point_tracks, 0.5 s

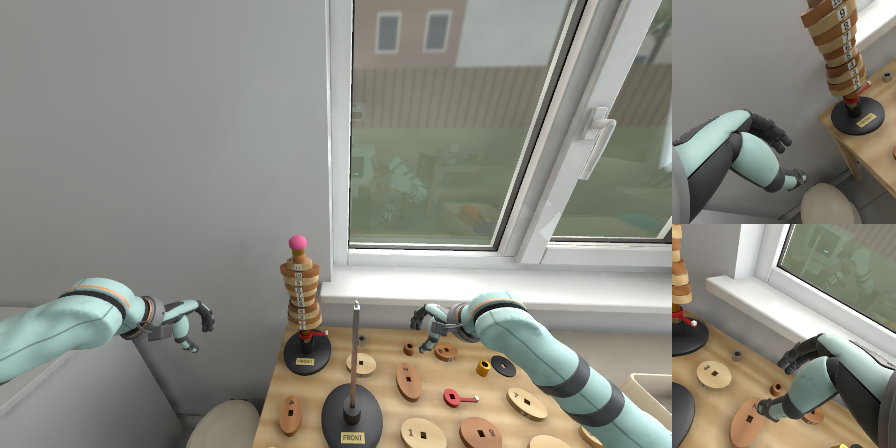R 187 251 504, -34 84 42, 5 -43 90, 46, tips 13 9 104, 18 68 105, 3 68 106. L -276 231 459, 21 89 41, -4 43 -90, 34, tips 13 -16 104, 18 -63 105, 4 -63 105. Base. Head 3 18. Camera 629, -1 -90 -43
0: (447.4, 297.2, 0.454)
1: (422.4, 348.4, 0.474)
2: (414.0, 322.5, 0.534)
3: (0.013, 0.009, 0.104)
4: (0.018, 0.068, 0.105)
5: (0.003, 0.068, 0.106)
10: (170.1, 291.2, 0.409)
11: (192.3, 347.9, 0.435)
12: (207.6, 324.7, 0.483)
13: (0.013, -0.016, 0.104)
14: (0.018, -0.063, 0.105)
15: (0.004, -0.063, 0.105)
base: (0.000, 0.000, 0.000)
head: (0.052, 0.309)

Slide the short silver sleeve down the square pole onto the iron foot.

0: (402.3, 312.6, 0.546)
1: (377.6, 352.2, 0.567)
2: (374.7, 331.0, 0.622)
3: (0.013, 0.013, 0.105)
4: (0.018, 0.066, 0.105)
5: (0.003, 0.067, 0.105)
10: (170.2, 290.9, 0.410)
11: (192.3, 347.7, 0.435)
12: (207.7, 324.4, 0.484)
14: (0.018, -0.062, 0.105)
head: (0.052, 0.308)
